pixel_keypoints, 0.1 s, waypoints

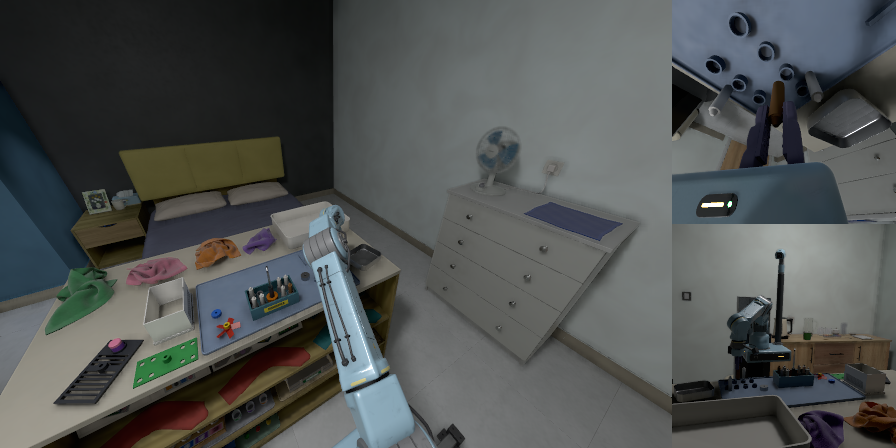R -15 140 989, 0 86 50, 0 -50 86, 15. Base. Camera 729, 0 -86 -50

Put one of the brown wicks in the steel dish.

R495512500496548506496544494 B500445500
